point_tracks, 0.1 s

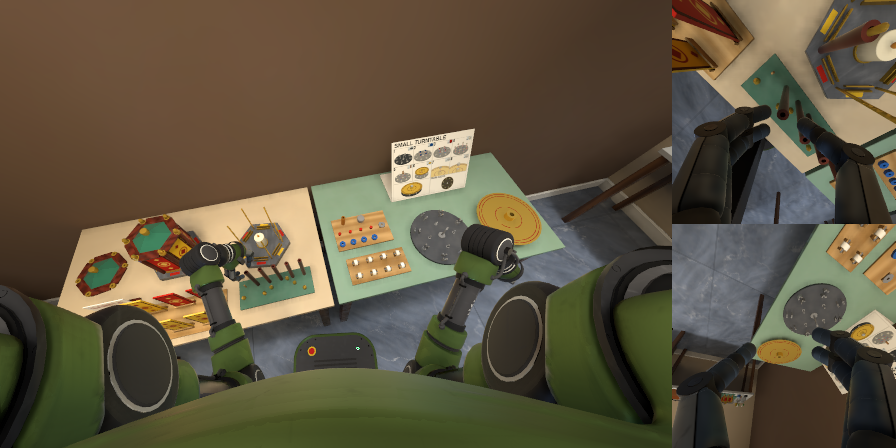R 437 122 695, 28 17 94, -75 -57 33, 61, tips 0 -40 145, 12 38 147, -12 38 147. L -332 163 856, -3 53 85, 51 -72 47, 28, tips 0 23 145, 12 -22 147, -12 -22 146. Base. Head -3 60. Camera 1823, 0 -50 -87
0: (499.7, 264.2, 0.581)
1: (497.9, 273.6, 0.681)
2: (471.3, 256.1, 0.708)
3: (0.000, -0.040, 0.145)
4: (0.012, 0.038, 0.147)
5: (-0.012, 0.038, 0.147)
10: (231.5, 254.2, 0.754)
11: (247.4, 262.8, 0.867)
12: (238.1, 273.6, 0.845)
13: (0.000, 0.023, 0.145)
14: (0.012, -0.022, 0.147)
15: (-0.012, -0.022, 0.146)
base: (0.000, 0.000, 0.000)
head: (-0.054, 1.049)

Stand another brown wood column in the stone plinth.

0: (499.8, 264.4, 0.581)
1: (498.0, 273.8, 0.681)
2: (471.4, 256.1, 0.708)
4: (0.012, 0.039, 0.147)
5: (-0.012, 0.039, 0.147)
10: (232.4, 255.1, 0.761)
11: (248.1, 263.4, 0.874)
12: (238.8, 274.4, 0.851)
14: (0.012, -0.022, 0.146)
